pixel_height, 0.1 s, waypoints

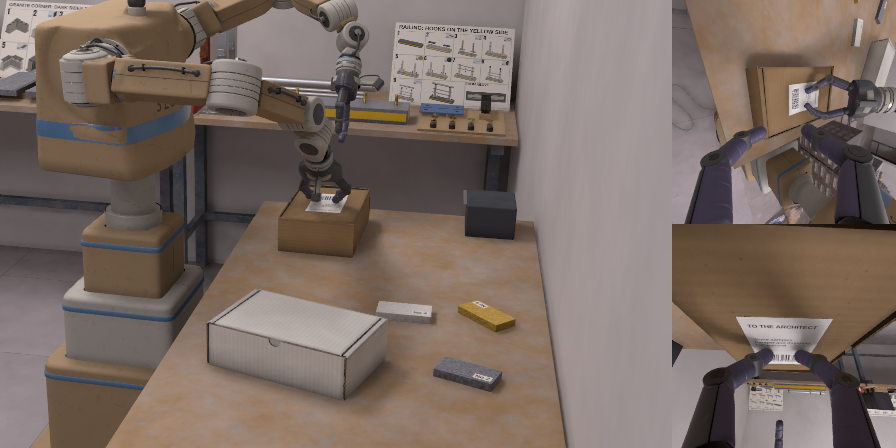R 3 697 2103, 12 76 64, -99 1 17, 24, tips 0 -20 146, 0 20 146. L 31 590 2260, -9 82 -57, -14 -58 -80, 40, tips 0 28 146, 0 -28 146. Base. Camera 786, 1 34 94, 100 -3 0

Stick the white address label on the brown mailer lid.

R325200081499500503509t500492502i500500500 L339130198501500501499t500500500i500501500 B500501500
